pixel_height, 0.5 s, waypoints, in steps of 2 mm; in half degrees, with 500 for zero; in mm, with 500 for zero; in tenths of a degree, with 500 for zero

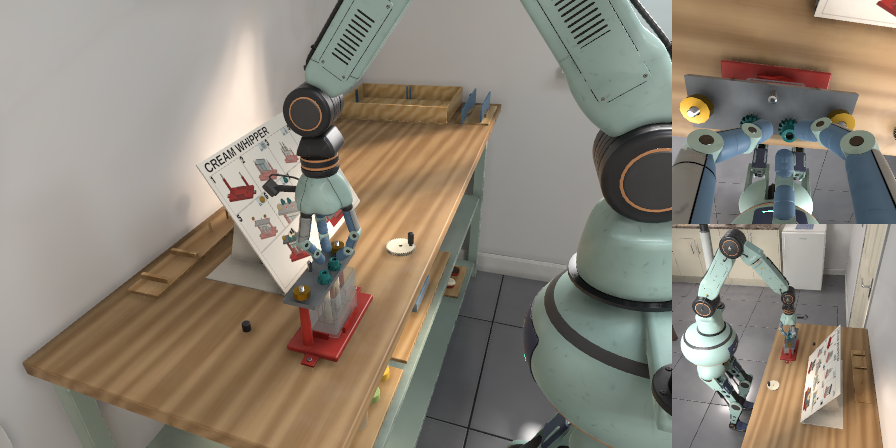R -44 455 722, 1 100 1, 72 -1 69, 24, tips 0 -20 146, 17 10 147, -17 10 147. Base. Camera 1421, -3 49 87, 100 7 0

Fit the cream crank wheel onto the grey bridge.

R339236489507502517524t500488500i511506500m490505500 B500500500
